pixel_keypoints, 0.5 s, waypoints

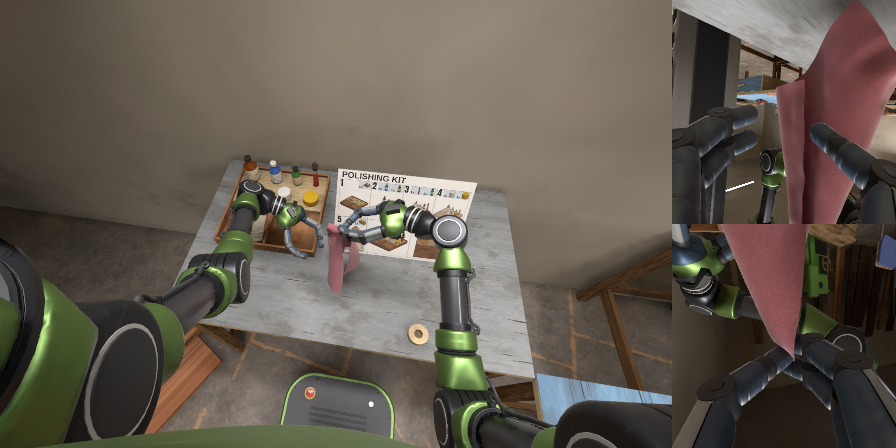R 22 10 726, -97 21 16, 9 85 -52, 0, tips 0 -1 144, 12 5 147, -12 4 147. L -73 73 898, 53 84 -3, 81 -50 30, 42, tips 0 30 145, 12 -29 146, -12 -29 146. Base. Camera 977, 0 -52 -85

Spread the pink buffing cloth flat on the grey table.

R555487502505500498506511498t500530478i500474484m500472483 L453484500484526501465545498t500500500i500500500m500500500 B500500500
